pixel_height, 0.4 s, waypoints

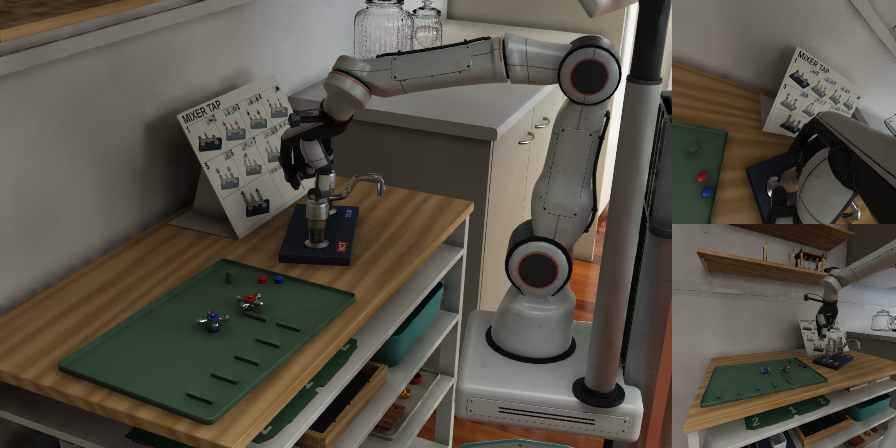R -53 693 1745, 1 100 1, -55 0 84, 25, tips 23 34 156, 24 99 156, 9 62 105, -14 57 94, -30 55 84. Base. Camera 857, 1 40 92, 100 -1 0

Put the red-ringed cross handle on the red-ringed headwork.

R274222136498449500498t501503499i500498500m500500501r500500500l500500501 B500500500
